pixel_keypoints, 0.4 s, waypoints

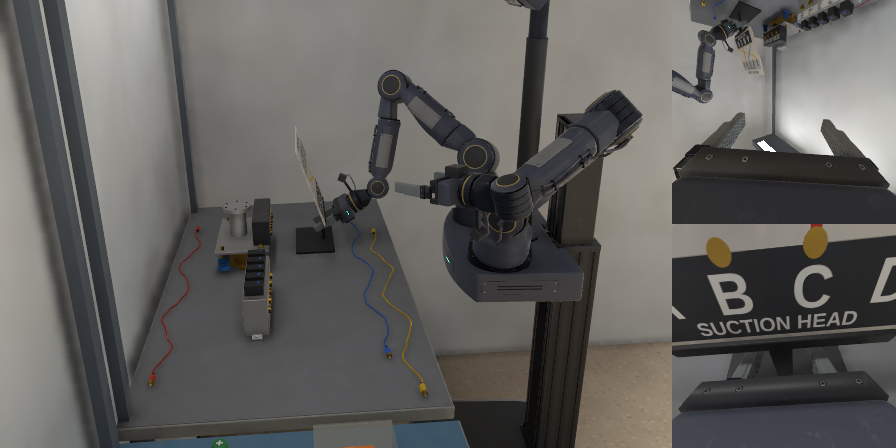R -58 -2 2149, -85 50 15, -6 -38 92, 60. L 176 -87 1407, -66 -17 73, -75 22 -62, 110. Base. Camera 1715, -3 -93 -38

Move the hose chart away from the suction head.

R513469500481501509480494491 L629448500561445500603428500
